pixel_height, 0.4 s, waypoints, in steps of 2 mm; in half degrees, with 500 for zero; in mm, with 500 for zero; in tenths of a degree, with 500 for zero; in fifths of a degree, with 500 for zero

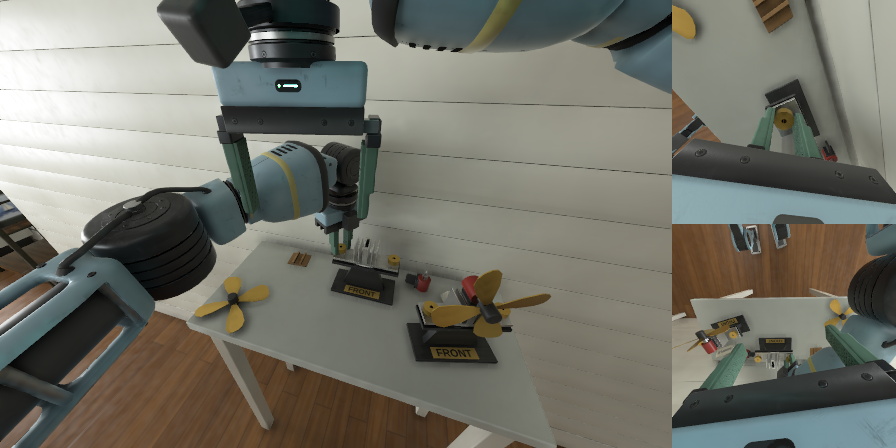R -32 114 212, 0 100 0, -100 0 8, 110. L 12 351 424, 0 100 1, 82 -1 57, 26. Base. Head 4 34. Camera 1276, 0 56 83, 100 0 0

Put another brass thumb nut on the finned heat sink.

R305201581 L340246462500547499488 B500500500 E501500
